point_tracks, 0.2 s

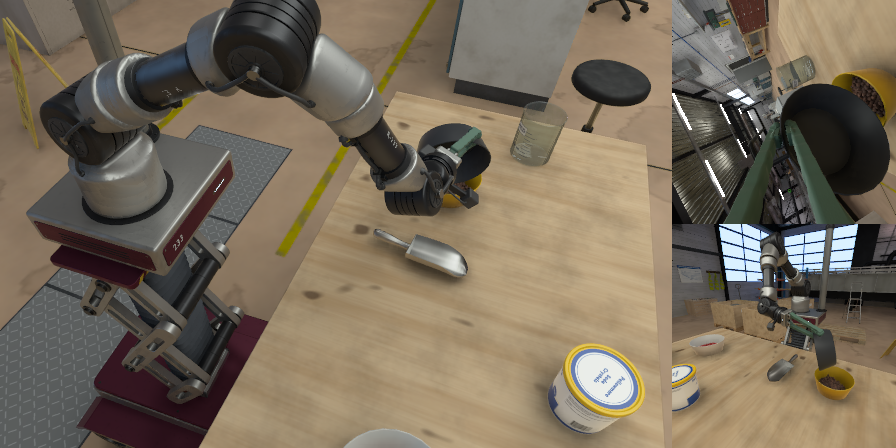R 268 -170 943, 55 -46 69, -30 67 68, 2. Camera 811, 0 -67 -75
0: (446.9, 159.9, 0.860)
1: (473.0, 133.0, 0.936)
2: (467.6, 141.7, 0.950)

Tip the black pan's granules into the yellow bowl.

0: (444.2, 154.7, 0.831)
1: (469.0, 135.2, 0.917)
2: (464.1, 144.1, 0.929)
